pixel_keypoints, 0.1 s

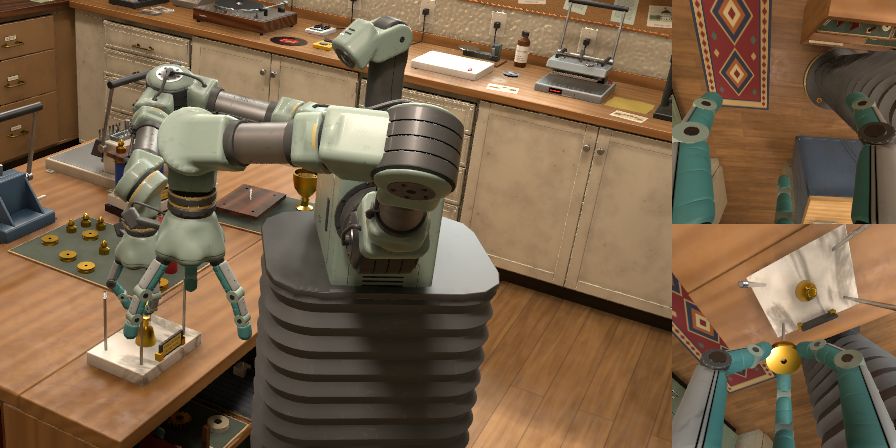R -365 147 1656, -9 91 41, 99 3 16, 32, tips 0 -24 146, 21 12 145, -21 12 146. L -193 117 1162, -9 91 42, -12 -42 90, 142, tips 0 82 147, 71 -41 147, -71 -41 147. Base. Camera 1019, 9 -91 -41

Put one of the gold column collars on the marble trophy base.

R306546506296630506316630505t500513495i483491492m519490491 L355509500355587500352681500 B500500500
